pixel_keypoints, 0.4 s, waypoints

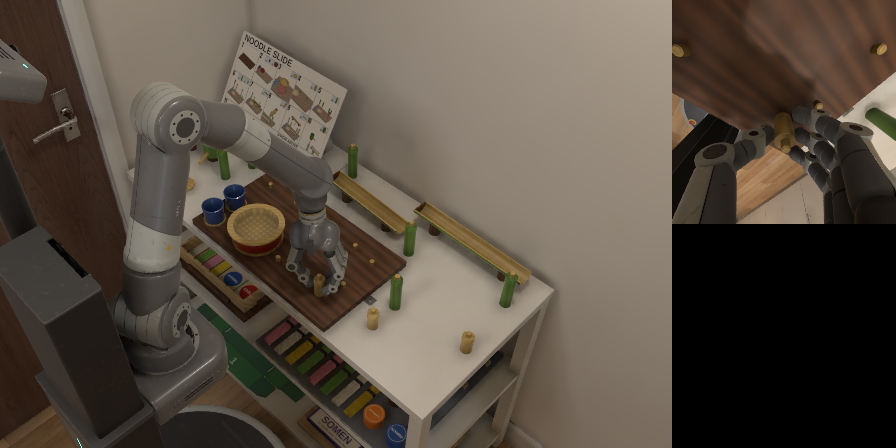R -39 130 1695, 7 82 57, 99 2 -15, 24, tips 0 -24 176, 30 19 177, 0 23 178, -30 19 177. Base. Camera 1371, 0 -70 -71

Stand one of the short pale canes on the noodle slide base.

R478522502476583501488584503t500504499i500500500m500493498r500500500 B500500500
